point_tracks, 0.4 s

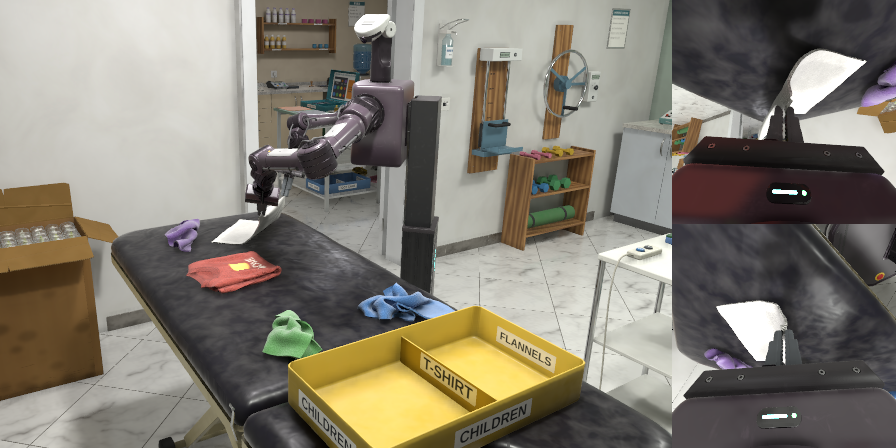R -198 -119 2346, -24 97 -1, 94 23 -26, 4. L -259 -43 2114, -13 56 82, -99 -13 -7, 4. Base. Camera 1576, 2 -95 -31
0: (291.6, 162.2, 2.347)
1: (281.2, 191.5, 2.350)
2: (286.8, 192.9, 2.343)
10: (261.8, 189.8, 2.016)
11: (257.3, 210.2, 2.113)
12: (264.0, 211.1, 2.115)
base: (0.000, 0.000, 0.000)

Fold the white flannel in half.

0: (292.9, 162.8, 2.350)
1: (282.7, 192.2, 2.354)
2: (288.7, 193.6, 2.347)
10: (263.0, 190.7, 2.013)
11: (258.9, 211.7, 2.109)
12: (264.6, 212.4, 2.111)
